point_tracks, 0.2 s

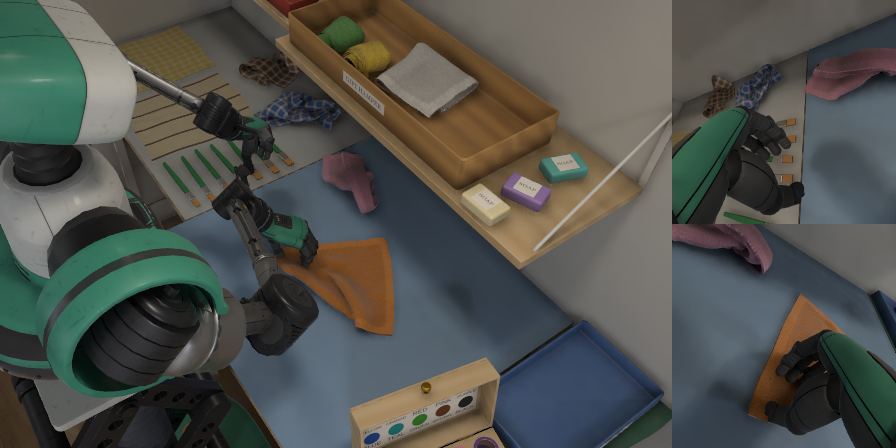R -94 60 1384, 0 66 75, 99 -10 9, 31, tips 16 24 125, 21 70 125, 4 70 125, -13 70 122, -28 73 110. L -170 -137 1402, -1 67 74, -46 65 -60, 41, tips 15 -19 124, 21 -75 126, 4 -75 125, -12 -76 122, -28 -77 109. Base. Camera 1092, 1 -67 -75
0: (288.2, 213.7, 1.294)
1: (279.2, 252.4, 1.382)
2: (302.9, 250.0, 1.386)
3: (0.016, 0.024, 0.125)
4: (0.021, 0.070, 0.125)
5: (0.004, 0.070, 0.125)
6: (-0.013, 0.070, 0.122)
7: (-0.028, 0.073, 0.110)
10: (252.0, 116.0, 1.313)
11: (249.4, 168.4, 1.383)
12: (264.4, 151.7, 1.420)
13: (0.015, -0.019, 0.124)
14: (0.021, -0.075, 0.126)
15: (0.004, -0.075, 0.125)
16: (-0.012, -0.076, 0.122)
17: (-0.028, -0.077, 0.109)
base: (0.000, 0.000, 0.000)

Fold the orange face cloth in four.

0: (288.2, 213.6, 1.294)
1: (278.6, 252.3, 1.381)
2: (303.3, 249.8, 1.386)
3: (0.016, 0.022, 0.125)
5: (0.003, 0.070, 0.125)
6: (-0.013, 0.071, 0.122)
10: (252.0, 115.9, 1.314)
11: (249.4, 168.4, 1.384)
12: (264.3, 151.7, 1.420)
17: (-0.027, -0.078, 0.109)
